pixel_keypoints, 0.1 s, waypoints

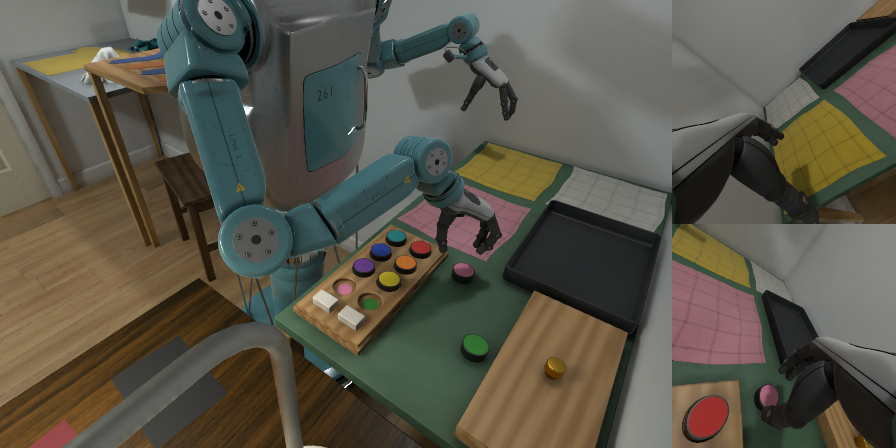R 235 40 741, 1 79 61, 100 -6 7, 52, tips 15 14 124, 21 80 126, 4 80 125. L 411 -310 1084, 0 80 60, -84 -32 43, 96, tips 15 12 123, 21 -106 124, 4 -106 125. Base. Camera 552, -1 -80 -60

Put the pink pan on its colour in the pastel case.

R642470505609550507648544510t500500500i500500500m500499500 L658264501627325501669337501
